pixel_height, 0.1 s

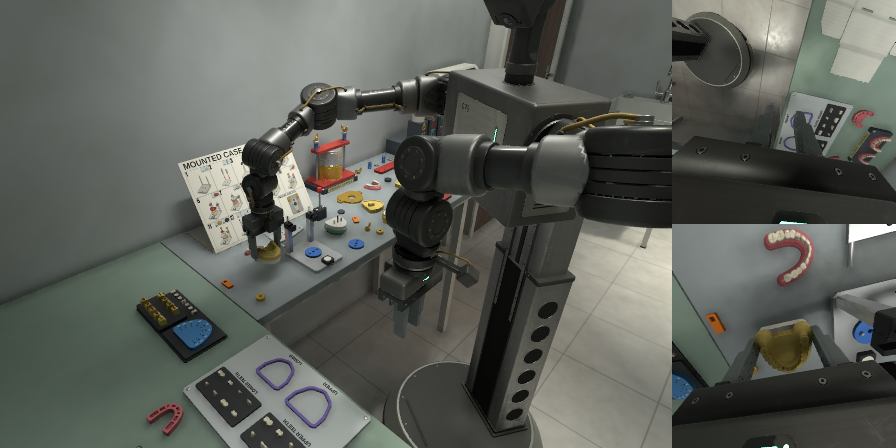R -202 678 1037, -1 100 0, 70 0 71, 72. L 120 504 541, 0 100 0, -70 0 -72, 28. Base. Camera 755, 0 50 87, 100 0 0

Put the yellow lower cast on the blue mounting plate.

R281247097500500499490 L407323251
